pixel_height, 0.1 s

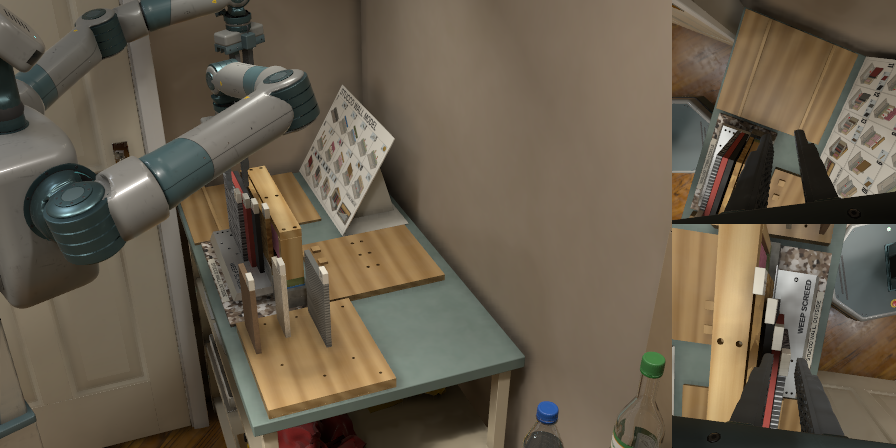R -263 879 1706, 0 100 0, -95 0 -31, 26. L -266 773 2018, 0 100 0, 68 0 74, 26. Base. Camera 1146, -2 51 86, 100 4 0

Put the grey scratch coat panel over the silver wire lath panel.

R247184279500500500500 L244090373500500500500 B500500500
